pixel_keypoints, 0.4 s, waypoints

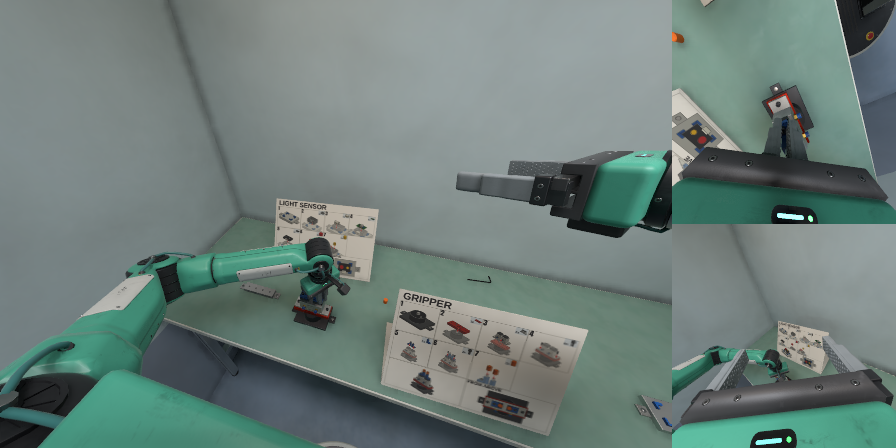R 201 -62 280, -51 -27 82, 86 -24 46, 110. L -46 240 723, 0 77 64, -80 39 -46, 9. Base. Head 15 40. Camera 1638, 0 -77 -64

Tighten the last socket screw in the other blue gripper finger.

R820443500 L484573505485616491486599518
